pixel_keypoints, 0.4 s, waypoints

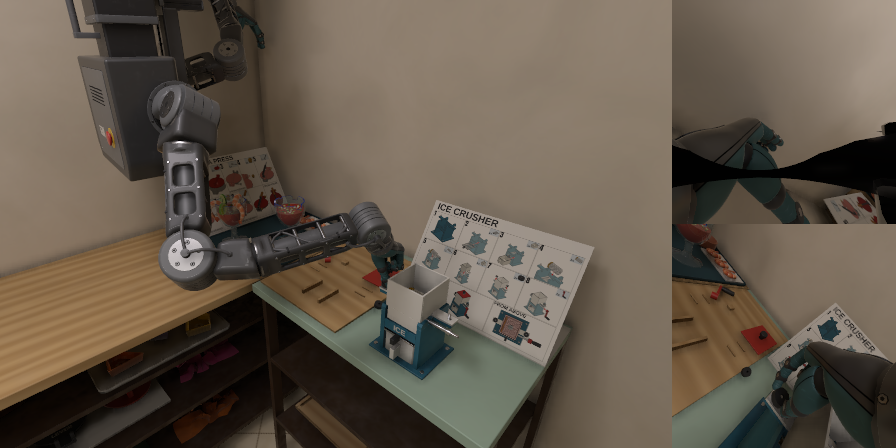R 125 140 965, 11 92 37, 46 -38 80, 2, tips 2 34 125, 28 59 125, 7 44 70, -10 41 62. L -339 -696 1516, 0 91 42, -77 27 -57, 96, tips 15 12 123, 21 -106 124, 4 -106 125, -13 -107 122. Base. Camera 1551, 0 -91 -42

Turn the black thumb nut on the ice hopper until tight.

R546517501547585504550580498t514507497i491494497m500500500r500500500 L410181500 B500500500
